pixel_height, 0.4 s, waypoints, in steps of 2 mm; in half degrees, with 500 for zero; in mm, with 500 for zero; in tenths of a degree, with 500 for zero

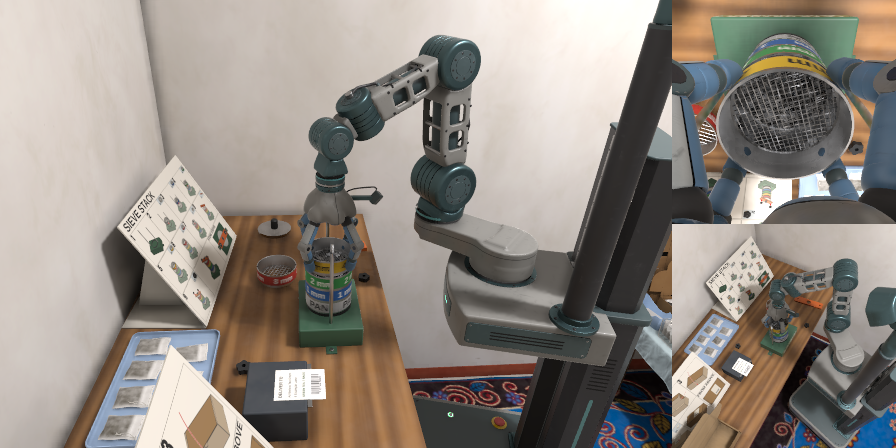R -5 547 880, 0 100 0, -65 0 -76, 96, tips 0 -56 157, 58 0 157, 0 59 157, -58 0 157. Base. Camera 1529, 1 47 88, 100 -2 0

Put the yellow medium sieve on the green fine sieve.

R328256487500500500485t500524495i464500491m500463491r536500491 B500500500
